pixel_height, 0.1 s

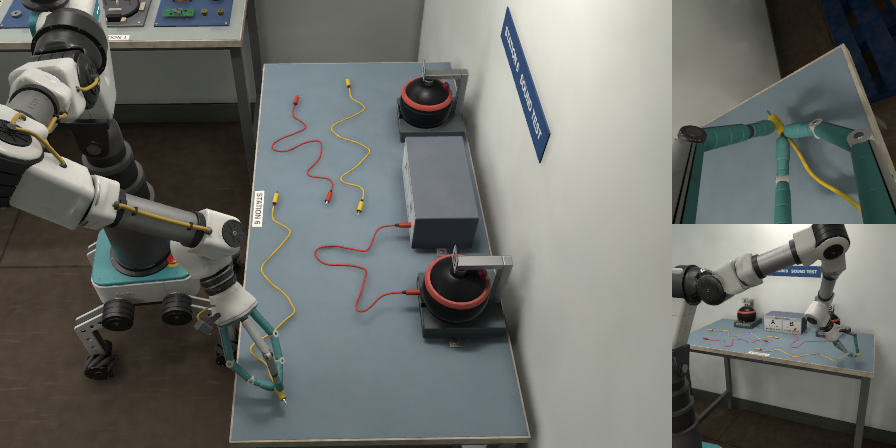R -114 1087 516, 43 71 -55, -44 70 56, 9, tips 0 -18 199, 7 2 197, -7 2 197. Base. Camera 1128, 0 77 63, 100 0 0

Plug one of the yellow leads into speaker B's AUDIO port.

R275379047501497498491t500501500i490498496m511499496 B500500500
